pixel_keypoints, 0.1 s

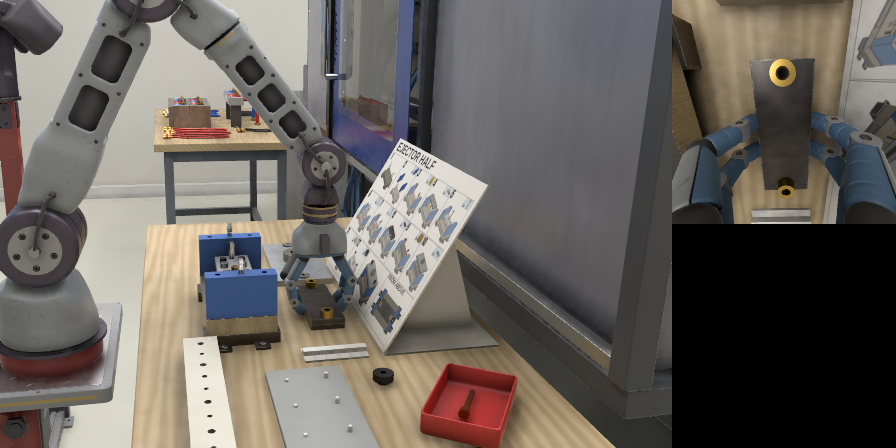R -31 136 1271, -2 96 28, 97 -4 22, 51, tips 18 -33 146, 18 34 146, -18 34 146, -18 -33 146. Base. Camera 1353, 2 -96 -28

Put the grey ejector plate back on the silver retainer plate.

R483505497466604498497601496t500528491i500459484m500459484r500540484 B500500500
